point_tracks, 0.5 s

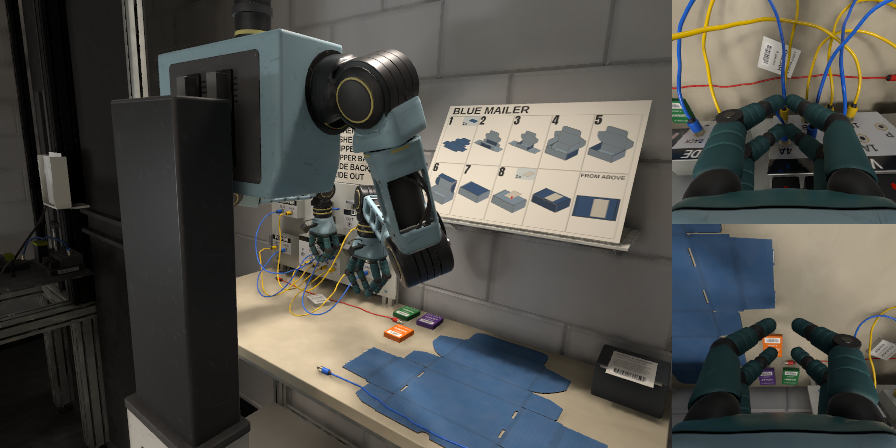R 77 157 1018, -2 98 21, -76 -16 63, 15, tips 19 -15 131, 19 16 131, -19 16 131, -19 -15 131. L -36 103 1322, 4 96 28, -72 -17 67, 0, tips 19 8 131, 19 -7 130, -19 -4 129, -19 6 130. Base. Camera 520, 2 -98 -21
0: (368.3, 239.8, 0.993)
1: (372.1, 289.0, 1.007)
2: (360.6, 285.4, 1.029)
3: (0.019, -0.015, 0.131)
4: (0.019, 0.016, 0.131)
5: (-0.019, 0.016, 0.131)
6: (-0.019, -0.015, 0.131)
10: (322.1, 219.2, 1.288)
11: (321.6, 254.8, 1.328)
12: (326.0, 256.2, 1.315)
13: (0.019, 0.008, 0.131)
14: (0.019, -0.007, 0.130)
15: (-0.019, -0.004, 0.129)
16: (-0.019, 0.006, 0.130)
base: (0.000, 0.000, 0.000)

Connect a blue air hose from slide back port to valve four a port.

0: (372.6, 242.3, 0.980)
1: (376.0, 292.3, 0.994)
2: (364.8, 288.4, 1.017)
4: (0.019, 0.015, 0.131)
10: (320.4, 217.1, 1.281)
11: (318.4, 252.4, 1.327)
12: (326.6, 254.9, 1.303)
13: (0.019, 0.016, 0.131)
14: (0.019, -0.018, 0.132)
15: (-0.019, -0.015, 0.131)
16: (-0.019, 0.016, 0.131)
